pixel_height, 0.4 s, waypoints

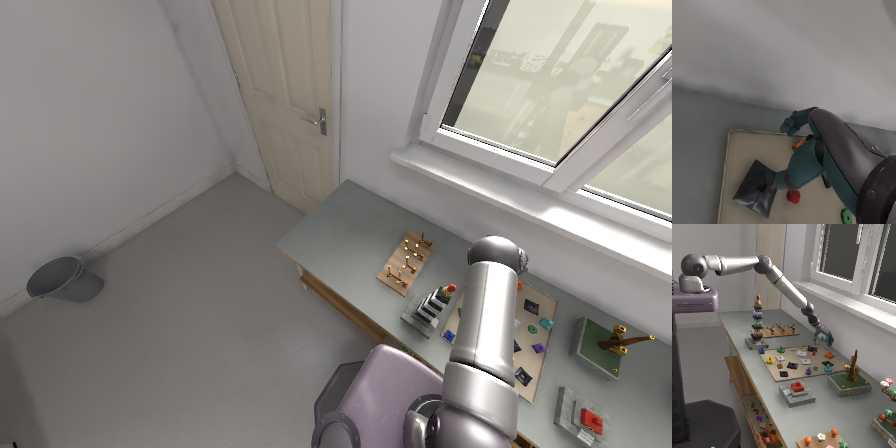R 695 878 415, 0 100 0, 93 0 37, 68, tips 15 5 124, 23 88 126, 6 88 126, -10 40 66, -22 39 60. Base. Camera 933, 0 80 60, 100 0 0

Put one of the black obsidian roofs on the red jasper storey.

R495271066500508500499t500500500i500499500m500500500r500500499l500500500
